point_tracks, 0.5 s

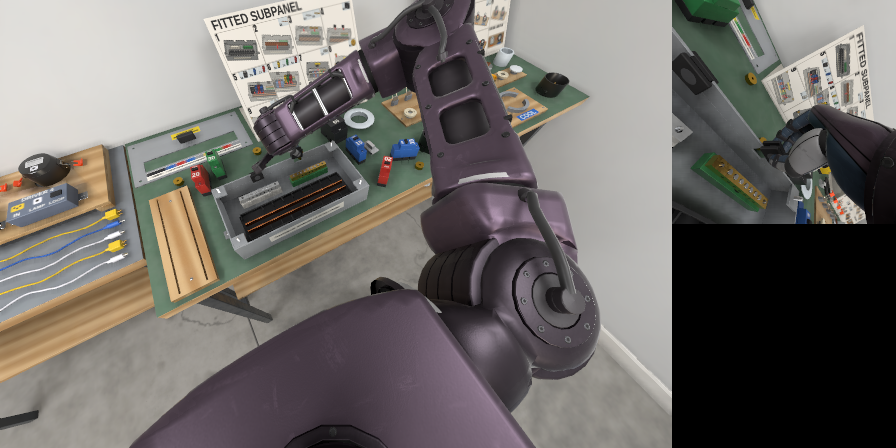R -108 -197 594, 31 20 93, -49 -81 33, 9, tips 13 27 104, 21 48 106, 5 49 105, -9 36 47, -18 35 43. Base. Camera 1364, 0 -47 -88
0: (267.8, 120.3, 0.482)
1: (296.7, 152.5, 0.589)
2: (292.0, 144.9, 0.598)
3: (0.013, 0.027, 0.104)
4: (0.021, 0.048, 0.106)
5: (0.005, 0.049, 0.105)
6: (-0.009, 0.036, 0.047)
7: (-0.018, 0.035, 0.043)
base: (0.000, 0.000, 0.000)

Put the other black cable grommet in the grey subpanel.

0: (263.8, 127.1, 0.489)
1: (295.9, 153.3, 0.595)
2: (292.6, 148.1, 0.602)
3: (0.015, 0.042, 0.099)
4: (0.018, 0.037, 0.101)
5: (0.005, 0.043, 0.103)
